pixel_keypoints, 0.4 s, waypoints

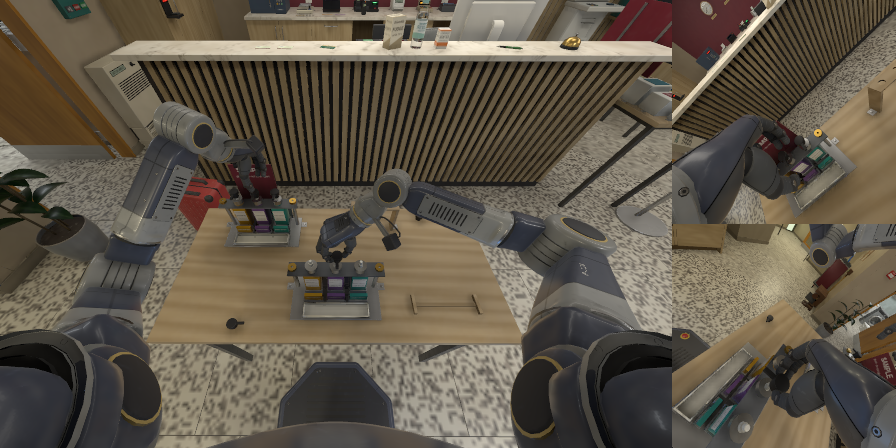R 3 82 586, 0 62 79, -99 13 -11, 21, tips 15 28 124, 23 64 125, 6 64 125, -10 42 56, -22 42 51. L -218 -120 608, 0 62 79, -17 78 -61, 48, tips 15 -15 124, 24 -78 126, 7 -78 126, -10 -40 66, -21 -39 59. Base. Head 0 52. Camera 721, 0 -61 -79

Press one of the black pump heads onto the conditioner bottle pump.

R499505503504544501494547503t502527490i498485495m500486494r500500501l500500500 L405373500413447496425420504t500500500i500499500r500499499l500500500 B500500500
